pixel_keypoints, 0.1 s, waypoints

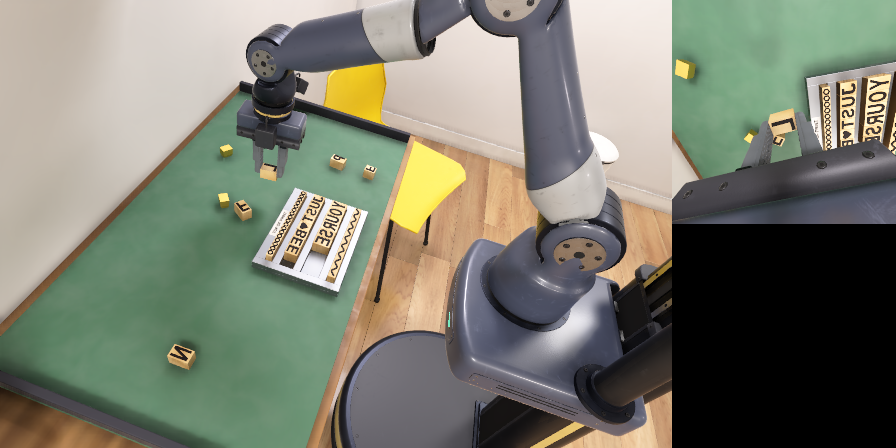R -125 -107 800, -15 67 73, 97 24 -2, 31. Base. Camera 627, 15 -67 -73

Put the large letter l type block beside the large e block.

R455365456439442461462450460 B501500500
